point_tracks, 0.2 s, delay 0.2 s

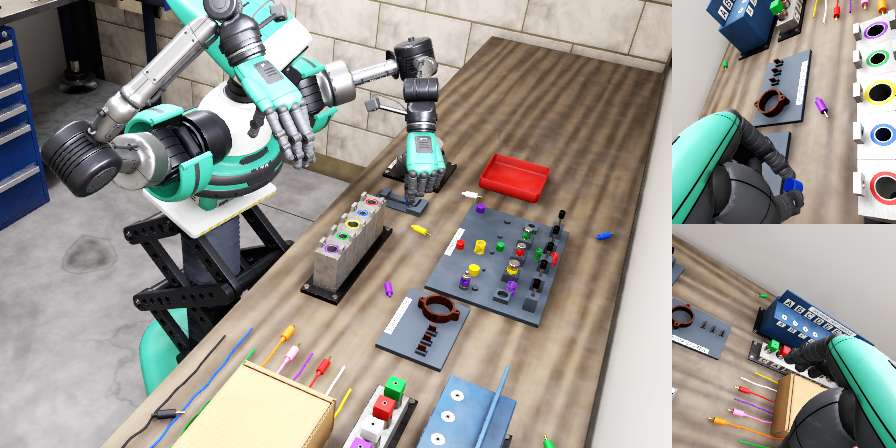R -88 -126 1052, -7 82 57, 78 40 -48, 96, tips 15 -12 123, 21 106 124, 4 106 125, -13 107 122, -28 104 102. L 153 -53 1383, -8 81 57, -10 -58 81, 3, tips 15 -33 124, 16 -56 126, 6 -45 62, -10 -43 56, -22 -42 51. Base. Camera 1744, 7 -82 -57
0: (281.1, 70.6, 0.983)
1: (252.6, 130.4, 1.079)
2: (307.3, 155.7, 1.024)
3: (0.015, -0.012, 0.123)
4: (0.021, 0.106, 0.124)
5: (0.004, 0.106, 0.125)
6: (-0.013, 0.107, 0.122)
7: (-0.028, 0.104, 0.102)
10: (417.8, 146.5, 1.314)
11: (408.0, 194.5, 1.392)
12: (410.0, 200.4, 1.374)
13: (0.015, -0.033, 0.124)
14: (0.016, -0.056, 0.126)
15: (0.006, -0.045, 0.062)
16: (-0.010, -0.043, 0.056)
17: (-0.022, -0.042, 0.051)
base: (0.000, 0.000, 0.000)

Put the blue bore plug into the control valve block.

0: (281.0, 70.6, 0.983)
1: (252.6, 130.4, 1.079)
2: (307.3, 155.7, 1.024)
10: (382.9, 142.8, 1.294)
11: (376.7, 192.1, 1.372)
12: (375.5, 197.3, 1.355)
13: (0.018, -0.045, 0.121)
14: (0.018, -0.044, 0.122)
16: (-0.011, -0.043, 0.056)
